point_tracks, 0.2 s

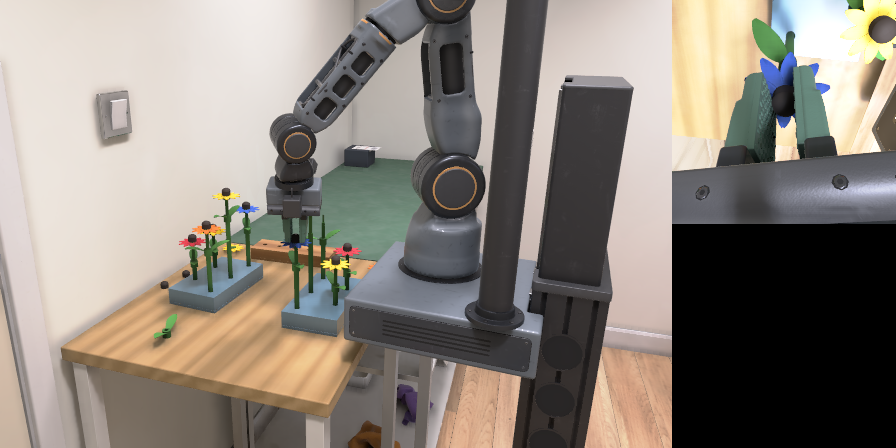R -75 16 1074, 0 87 50, 100 3 -4, 16. Base. Camera 544, 1 -95 -31
0: (293.0, 173.3, 1.014)
1: (285.5, 231.0, 1.075)
2: (304.6, 231.6, 1.073)
base: (0.000, 0.000, 0.000)

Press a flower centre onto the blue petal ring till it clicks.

0: (293.1, 173.5, 1.015)
1: (290.1, 231.2, 1.076)
2: (300.7, 231.5, 1.075)
